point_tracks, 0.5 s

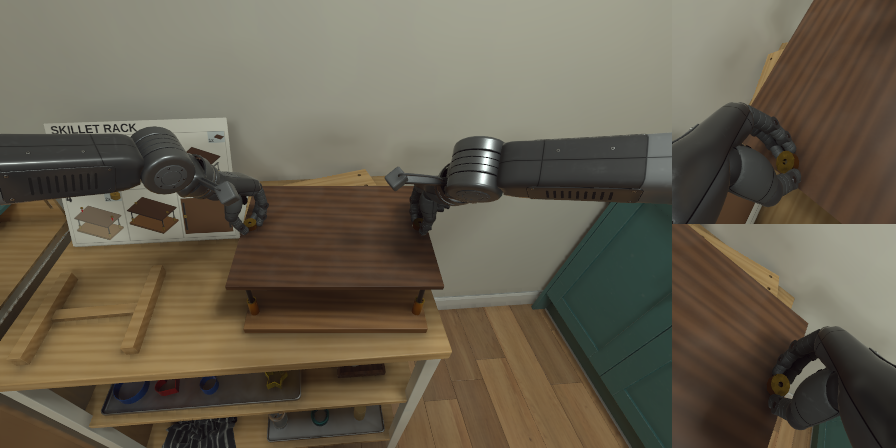R 167 -2 637, -1 72 69, -2 -69 72, 18, tips 14 30 124, 24 64 125, 6 62 124, -10 41 57, -22 41 52. L -169 -1 636, 0 72 69, -55 58 -60, 17, tips 16 -31 124, 24 -62 125, 6 -64 125, -9 -41 58, -21 -40 53. Base. Head 0 44. Camera 1129, 0 -72 -69
0: (433.2, 171.2, 0.554)
1: (422.1, 228.7, 0.623)
2: (418.0, 215.5, 0.650)
3: (0.014, 0.030, 0.124)
4: (0.024, 0.064, 0.125)
5: (0.006, 0.062, 0.124)
6: (-0.010, 0.041, 0.057)
7: (-0.022, 0.041, 0.052)
10: (235.9, 171.8, 0.553)
11: (242.1, 228.1, 0.625)
12: (255.6, 217.1, 0.647)
13: (0.016, -0.031, 0.124)
14: (0.024, -0.062, 0.125)
15: (0.006, -0.064, 0.125)
16: (-0.009, -0.041, 0.058)
17: (-0.021, -0.040, 0.053)
base: (0.000, 0.000, 0.000)
head: (0.002, 0.761)

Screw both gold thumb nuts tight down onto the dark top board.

0: (431.8, 170.0, 0.555)
1: (415.0, 223.2, 0.633)
2: (422.7, 218.3, 0.643)
3: (0.019, 0.052, 0.117)
4: (0.022, 0.056, 0.122)
5: (0.006, 0.057, 0.122)
6: (-0.011, 0.044, 0.055)
7: (-0.022, 0.042, 0.051)
10: (235.1, 170.6, 0.554)
11: (242.3, 222.8, 0.634)
12: (253.8, 220.4, 0.639)
13: (0.016, -0.048, 0.118)
14: (0.022, -0.053, 0.122)
15: (0.006, -0.054, 0.121)
16: (-0.010, -0.042, 0.057)
17: (-0.021, -0.042, 0.051)
